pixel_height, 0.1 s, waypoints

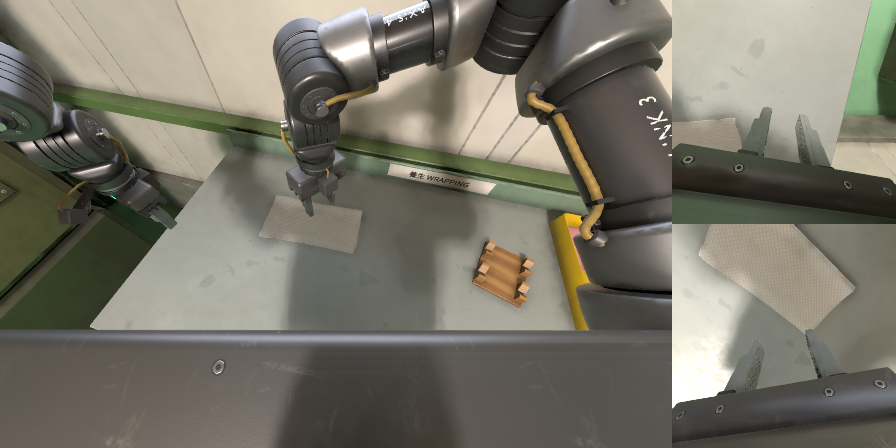R -36 414 315, 0 100 0, 77 0 63, 52. L -387 420 275, 0 100 1, -88 0 47, 31. Base. Head 0 58. Camera 602, 0 85 53, 100 0 0

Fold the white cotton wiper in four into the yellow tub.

R319203179500507500500 L163218182500500500500 B500500500 E497499
